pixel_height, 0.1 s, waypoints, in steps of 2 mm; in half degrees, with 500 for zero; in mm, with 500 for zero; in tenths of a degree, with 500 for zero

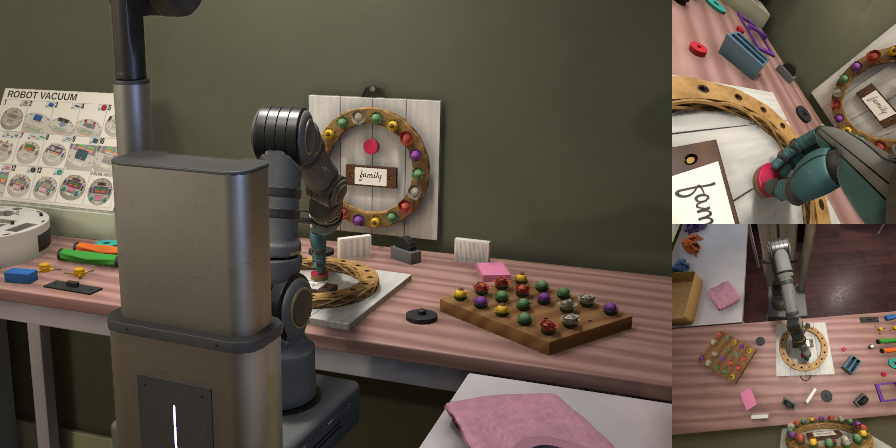R -35 559 1828, 0 100 0, -4 0 100, 12, tips 13 27 105, 20 51 106, 5 52 105. Base. Camera 1381, 0 25 97, 100 0 0

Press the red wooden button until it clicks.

R319269407500500500501t500500500i500500500m500500500 B500500500
